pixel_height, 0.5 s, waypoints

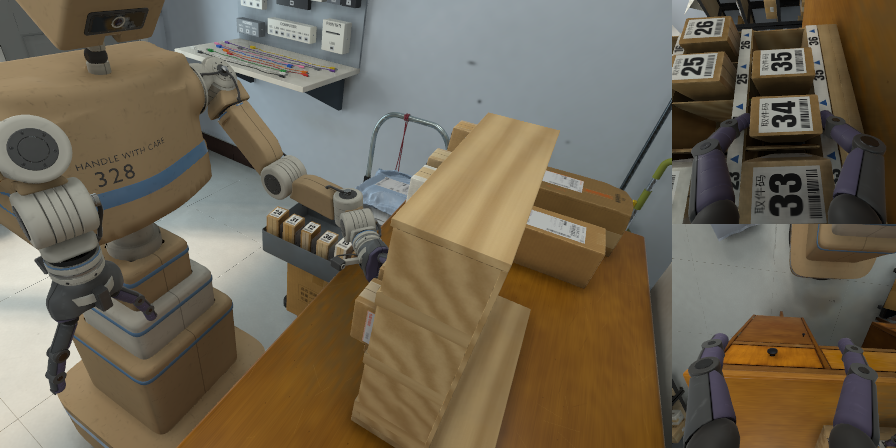R -292 509 370, 0 100 0, 50 0 87, 126, tips 0 -74 146, 0 74 147. L 150 500 477, 25 0 -97, 1 100 0, 76, tips 0 48 145, 0 -45 146. Base. Camera 915, 5 58 81, 100 -8 0

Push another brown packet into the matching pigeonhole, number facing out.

R107344406t500500500i500500500 L377291417499498502508t500503500i500494500 B500500500
